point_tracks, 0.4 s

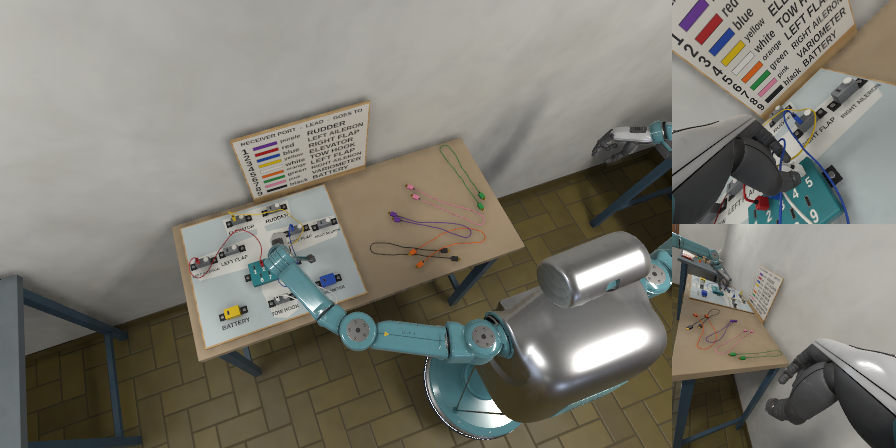R 827 -211 1317, -26 53 80, -85 -52 7, 15, tips 15 26 124, 15 68 125, 6 44 74. L -168 93 1379, 2 43 90, 33 85 -41, 8, tips 15 -31 125, 15 -63 125, 7 -43 74. Base. Camera 1356, -2 -43 -90
0: (632.8, 127.7, 1.221)
1: (605.9, 158.2, 1.316)
2: (595.9, 152.5, 1.318)
3: (0.015, 0.026, 0.124)
4: (0.015, 0.068, 0.125)
5: (0.006, 0.044, 0.074)
10: (278.2, 237.0, 1.271)
11: (284.5, 255.4, 1.373)
12: (282.1, 247.9, 1.385)
13: (0.015, -0.031, 0.125)
14: (0.015, -0.063, 0.125)
15: (0.007, -0.043, 0.074)
base: (0.000, 0.000, 0.000)

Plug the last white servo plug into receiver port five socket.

0: (632.8, 127.7, 1.221)
1: (605.9, 158.1, 1.316)
2: (595.9, 152.4, 1.318)
4: (0.015, 0.067, 0.125)
10: (278.3, 237.1, 1.271)
11: (284.3, 254.4, 1.376)
12: (282.5, 248.9, 1.384)
13: (0.016, -0.042, 0.122)
14: (0.017, -0.052, 0.123)
15: (0.006, -0.044, 0.073)
